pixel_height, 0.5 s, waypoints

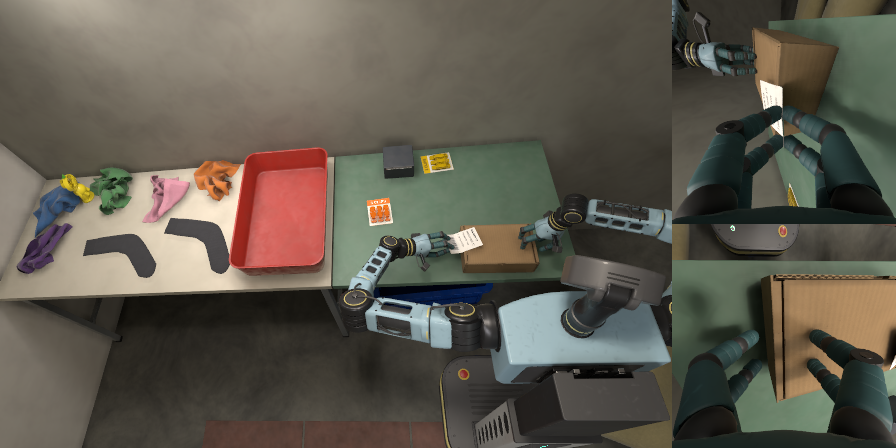R 472 1311 648, -28 96 2, -96 -28 5, 52, tips 18 -34 131, 19 34 131, -19 35 131, -19 -34 131. L 196 1305 660, 92 34 19, -33 94 -7, 0, tips 19 4 131, 19 -8 131, -19 -7 130, -19 6 130. Base. Camera 1390, -13 85 51, 99 15 0

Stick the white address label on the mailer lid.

R531242076499500499501t500500500i500500501m500501501r500499500 L457233138t500495498i500509496m500507497r500494497 B500500500
